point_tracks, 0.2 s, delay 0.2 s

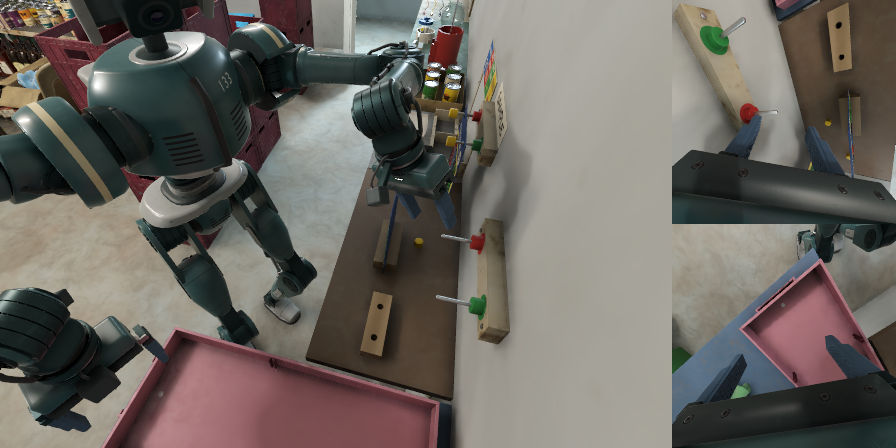R -311 238 489, 1 65 76, 65 -58 49, 110. L 158 -15 560, 48 64 60, -61 -25 76, 62. Base. Camera 706, 0 -65 -76
0: (72.9, 356.9, 0.399)
1: (76.1, 424.5, 0.457)
2: (162.3, 351.6, 0.521)
10: (404.2, 159.8, 0.488)
11: (410.9, 208.8, 0.591)
12: (451.1, 219.9, 0.529)
base: (0.000, 0.000, 0.000)

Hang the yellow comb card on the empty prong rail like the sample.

0: (73.0, 356.7, 0.399)
1: (76.1, 424.4, 0.457)
2: (162.4, 351.5, 0.522)
10: (419.4, 134.8, 0.516)
11: (407.3, 193.3, 0.613)
12: (450.9, 200.5, 0.563)
